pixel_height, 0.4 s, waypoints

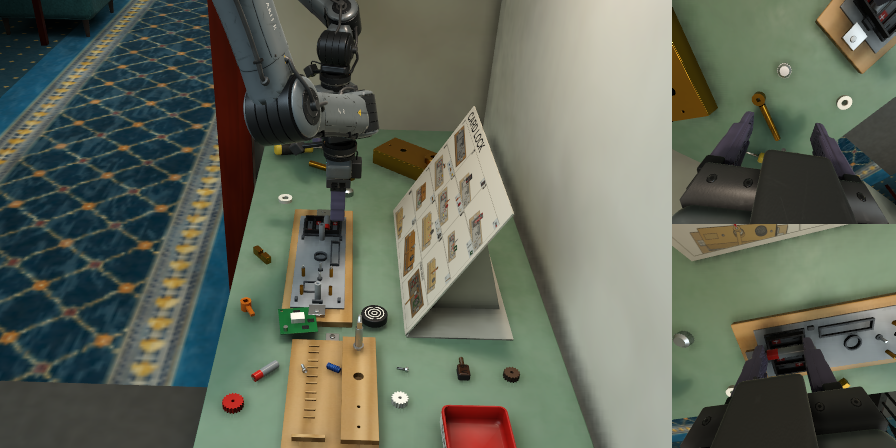R 20 778 1267, 0 100 0, -2 0 -100, 49. L 11 717 1483, 0 100 0, -88 0 -48, 77. Base. Camera 849, 1 54 84, 100 -2 0

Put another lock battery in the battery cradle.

R337209066500500500491 L333135132 B500500500
